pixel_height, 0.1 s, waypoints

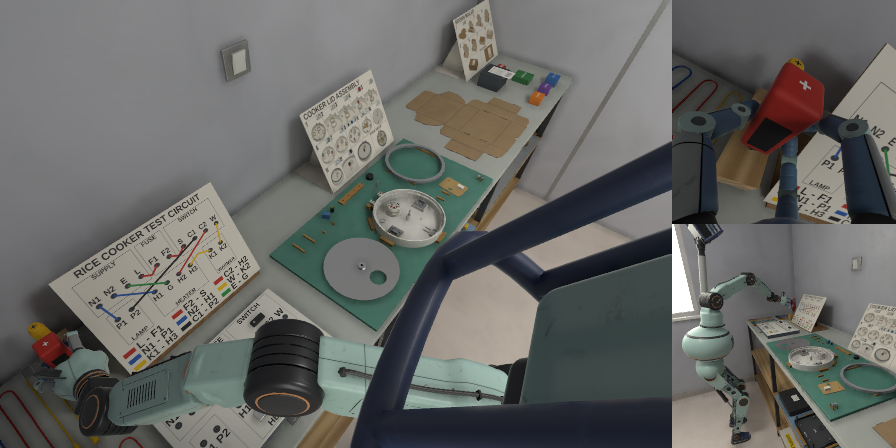R -530 792 339, -74 38 55, 60 0 80, 35, tips 0 -36 147, 13 16 143, -13 15 142. Base. Camera 967, 3 74 67, 100 -4 0

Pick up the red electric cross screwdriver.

R060348195500500500485t500524492i506483498m492484499 B500500500
